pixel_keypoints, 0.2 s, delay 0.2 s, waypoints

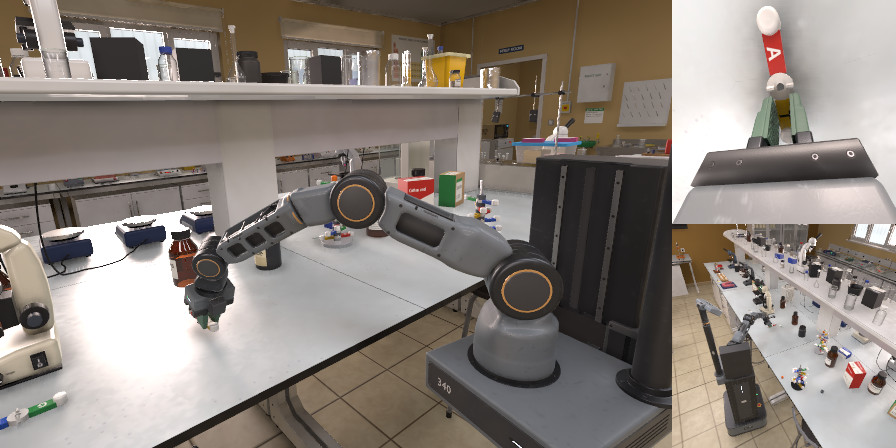R -303 221 908, -24 81 54, 73 -21 65, 17. Base. Camera 1369, -5 -96 -26

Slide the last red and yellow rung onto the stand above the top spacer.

R408536522399595526406592514 B500500499
